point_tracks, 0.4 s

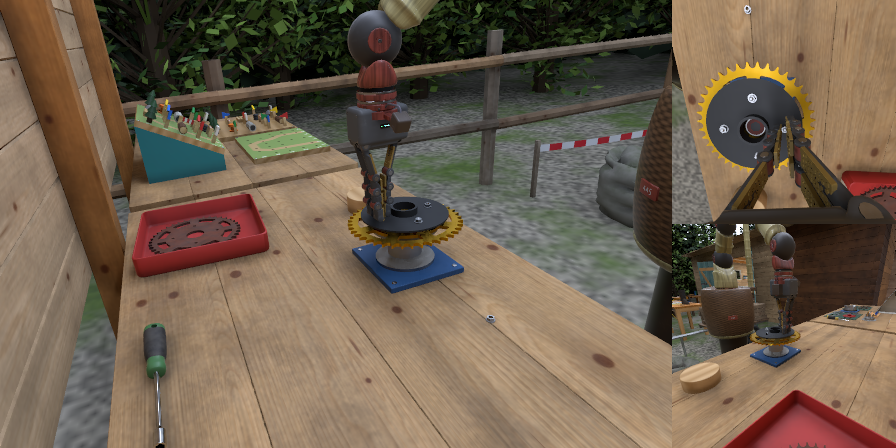R 79 -30 795, 7 91 42, -91 23 -34, 7. Base. Camera 435, -8 -91 -41
0: (376.9, 140.0, 0.745)
1: (385.6, 204.4, 0.800)
2: (372.5, 207.6, 0.791)
base: (0.000, 0.000, 0.000)

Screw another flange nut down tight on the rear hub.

0: (376.8, 140.1, 0.744)
1: (383.9, 207.2, 0.789)
2: (374.0, 205.4, 0.799)
